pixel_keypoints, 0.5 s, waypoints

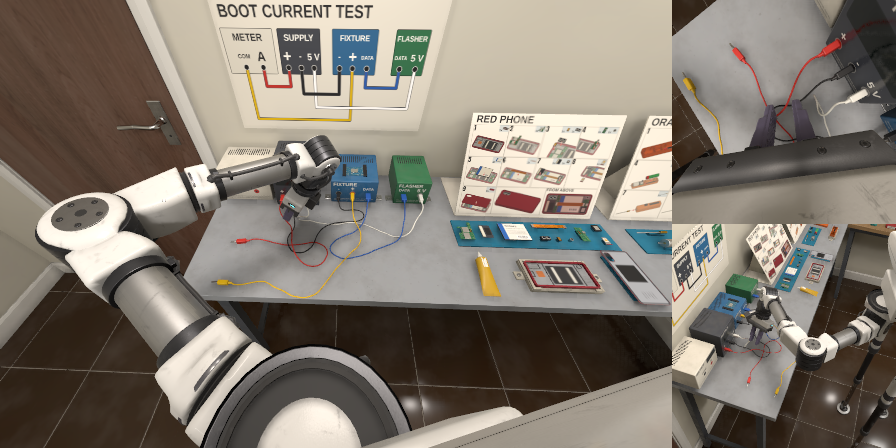R -124 -31 684, -42 47 78, 36 -70 61, 24. Camera 596, 0 -66 -76

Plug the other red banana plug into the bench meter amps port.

R409456534399512503400493506
